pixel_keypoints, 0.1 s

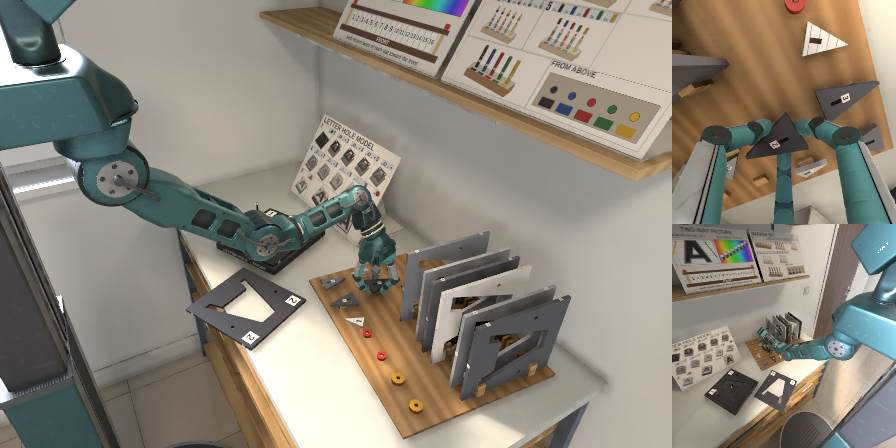R 102 158 1255, 0 83 55, -81 -33 49, 33, tips 0 -25 152, 21 12 152, -23 13 152. Base. Camera 1713, 1 -83 -55

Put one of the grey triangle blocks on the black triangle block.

R540528494544588497531579491t500514494i482490491m518490491 B500500500
